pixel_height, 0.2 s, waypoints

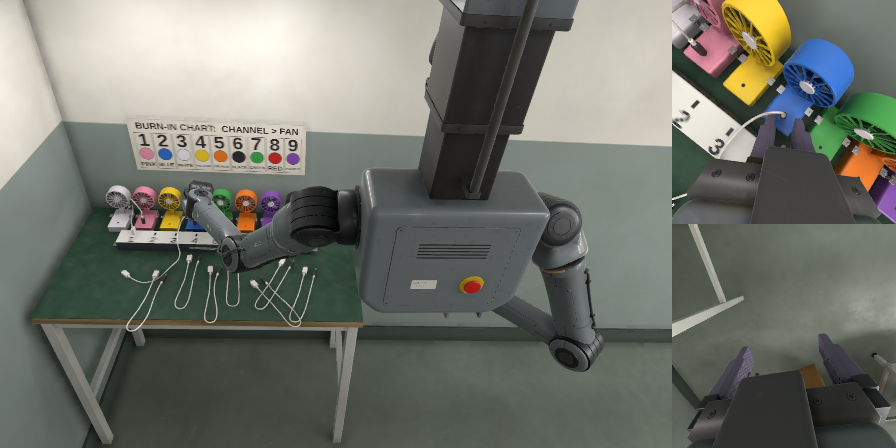R 467 1107 956, 0 100 0, 100 0 6, 94. L -424 1052 1295, -28 84 46, 85 0 52, 26. Base. Camera 1133, 4 63 77, 100 -7 0

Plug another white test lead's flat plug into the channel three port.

R462311026 L194208121500499499500 B500500500
